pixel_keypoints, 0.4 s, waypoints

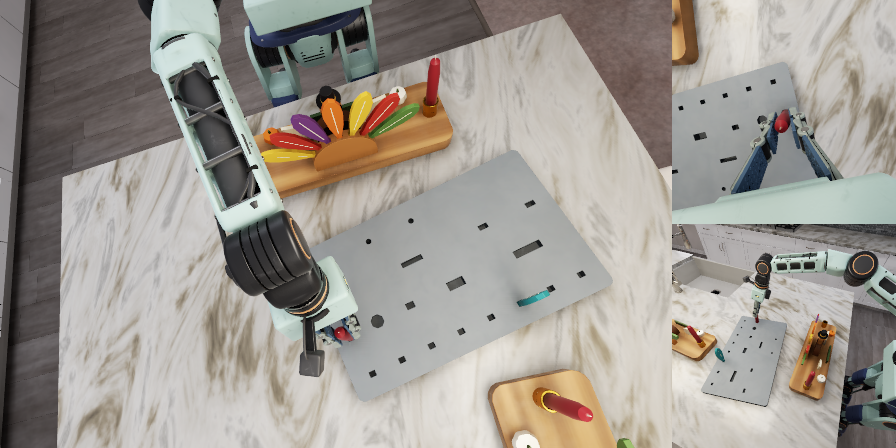R 11 173 585, 27 52 81, -90 44 2, 20. Camera 700, -17 -31 -94

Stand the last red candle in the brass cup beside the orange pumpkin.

R471601446507636455487651455
